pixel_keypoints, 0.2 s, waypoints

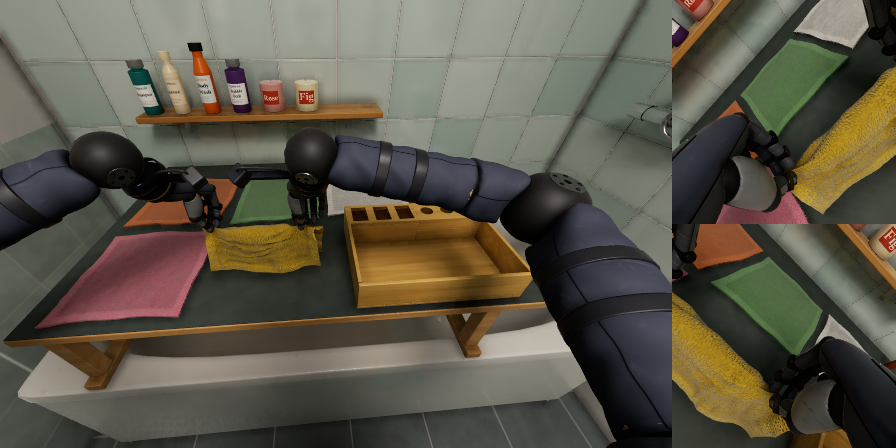R -72 -1 540, 0 78 63, -24 -61 75, 0, tips 18 43 123, 25 58 126, 4 58 125, -12 52 122, -28 54 109. L -264 5 534, 0 77 63, -17 62 -76, 0, tips 16 -43 122, 21 -59 125, 4 -59 124, -12 -54 121, -28 -56 109. Base. Head -3 39. Camera 464, 0 -78 -63

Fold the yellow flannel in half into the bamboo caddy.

R459407473466491477465482477t501525487i496482492m500490496r500501500l500499500 L350411471370494479374488471t503475487i499518493m500505498r500500500l500500500 B500500500 E500500
